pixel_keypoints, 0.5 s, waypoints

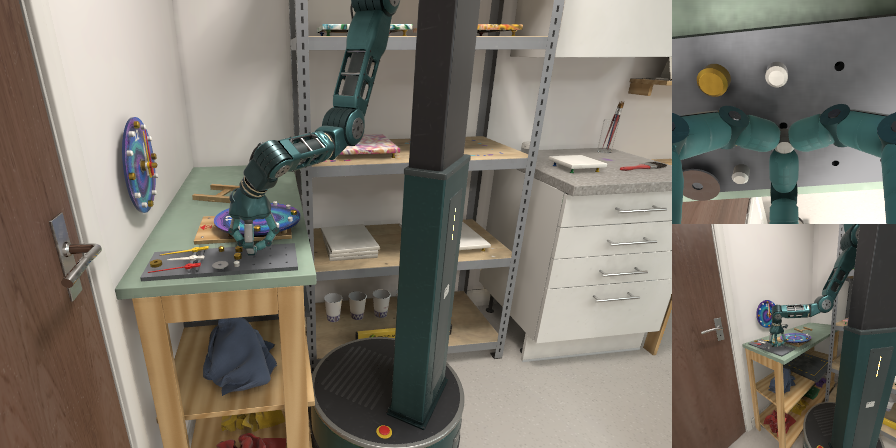R -196 66 1029, 0 93 37, 89 17 -43, 8, tips 0 -12 136, 11 6 136, -11 6 136. Base. Camera 1330, 0 -93 -38

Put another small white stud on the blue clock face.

R407426579409492576412495576t500506496i490494493m509494493 B500500500
